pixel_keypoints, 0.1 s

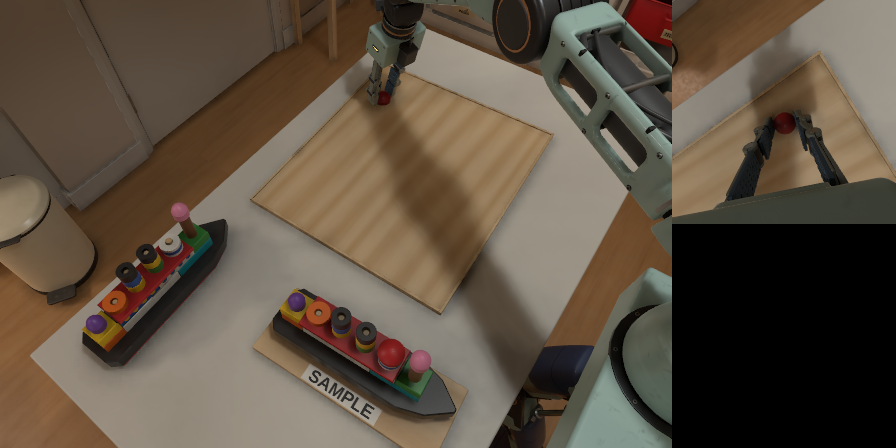R 102 -293 1071, -8 41 91, 82 -49 29, 36. Base. Camera 767, -2 -55 -83

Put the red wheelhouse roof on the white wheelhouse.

R555241500537306502553295498 B500500500
